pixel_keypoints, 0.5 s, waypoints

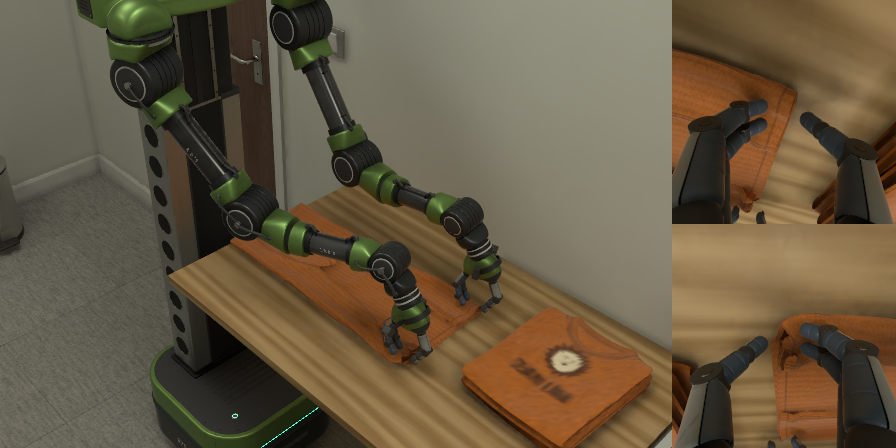R 157 288 1829, -5 79 61, -75 -43 50, 34, tips 0 -26 145, 12 25 147, -12 25 146. L 337 189 1968, -5 79 61, 83 38 -42, 34, tips 0 26 146, 12 -25 146, -12 -25 147. Base. Camera 2109, 0 -82 -58

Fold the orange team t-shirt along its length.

R575588494583658489566645490t500500500i500501500m500500500 L634528481642596477621585479t500501500i500500500m500500500 B500500500
